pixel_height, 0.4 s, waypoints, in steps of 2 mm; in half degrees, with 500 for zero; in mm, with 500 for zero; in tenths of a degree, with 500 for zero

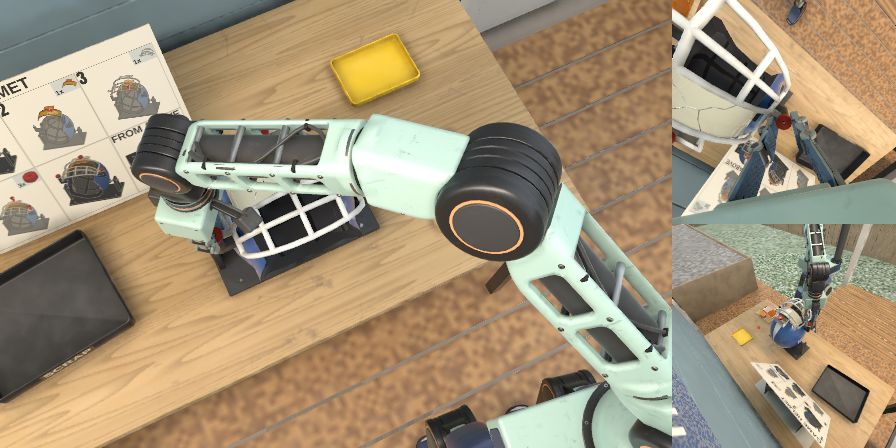R -180 975 305, -1 100 0, -20 0 -98, 25. Base. Camera 1976, 0 95 31, 100 0 0

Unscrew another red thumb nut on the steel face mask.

R212232500501390500475 B500500500
